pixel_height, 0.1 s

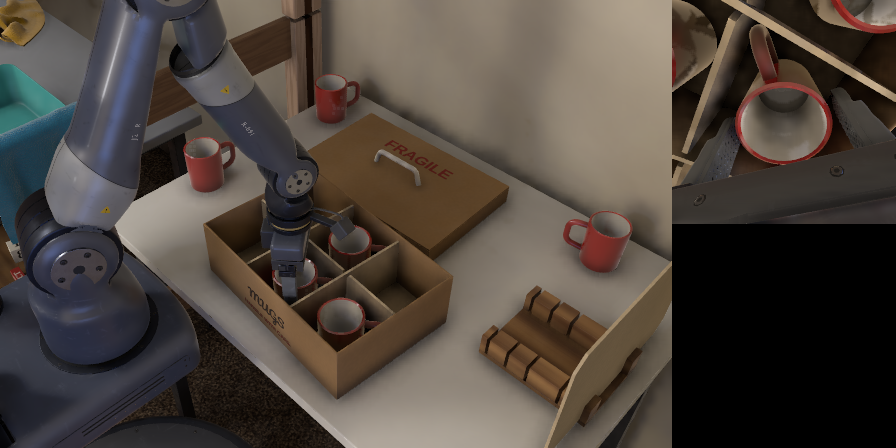R -65 832 775, 1 100 -1, -9 -1 -100, 83. Base. Camera 914, 0 68 74, 100 0 0

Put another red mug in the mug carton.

R292256127500499500500 B500500500
